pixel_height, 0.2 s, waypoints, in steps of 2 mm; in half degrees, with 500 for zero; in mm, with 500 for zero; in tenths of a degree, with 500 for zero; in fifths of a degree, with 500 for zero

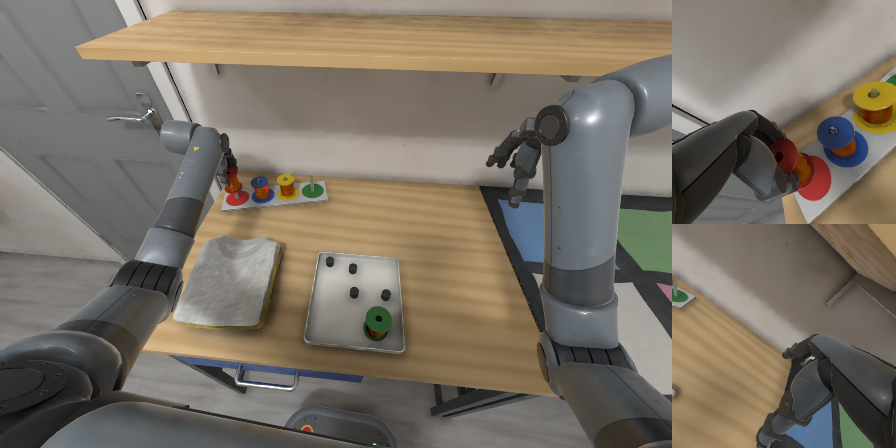R 325 309 384, 0 100 0, 15 0 99, 96, tips 17 -13 122, 29 106 123, 6 107 125, -18 107 121. L -334 500 634, 0 100 0, 1 0 -100, 35, tips 17 -20 123, 26 -72 125, 6 -71 124, -14 -42 56. Base. Head 9 49. Camera 1401, 0 75 66, 100 0 0

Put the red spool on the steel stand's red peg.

R505179546 L229177448500500500485t501488498i499509498m500506498r500500500 B500500500 E501500
